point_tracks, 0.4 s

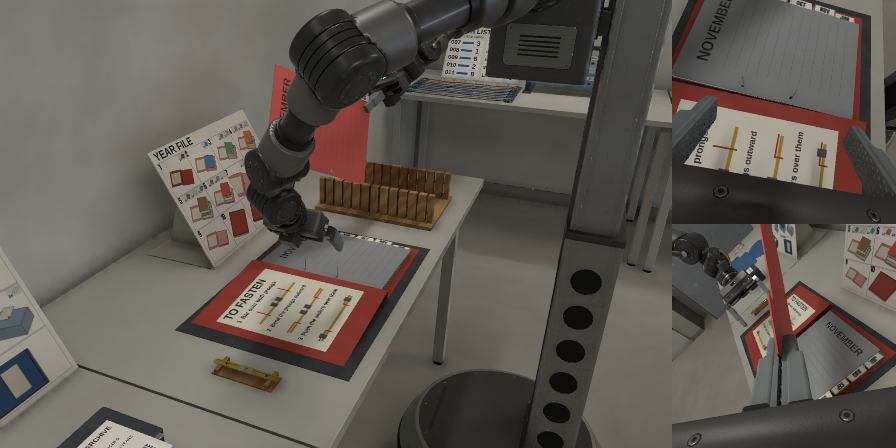R 77 -291 1476, -56 63 -55, -67 5 74, 1. L -50 31 1198, 27 36 89, 92 18 -35, 110. Base. Camera 690, 1 -90 -43
0: (389.8, 82.8, 1.542)
1: (368.5, 105.7, 1.469)
2: (362.7, 107.4, 1.484)
10: (290.4, 216.2, 1.091)
11: (340.0, 244.4, 1.175)
12: (282.1, 232.5, 1.221)
base: (0.000, 0.000, 0.000)

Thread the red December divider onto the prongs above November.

0: (405.2, 98.6, 1.475)
1: (377.2, 118.6, 1.405)
2: (372.8, 121.9, 1.423)
10: (290.5, 216.2, 1.091)
11: (340.0, 244.4, 1.175)
12: (282.2, 232.5, 1.221)
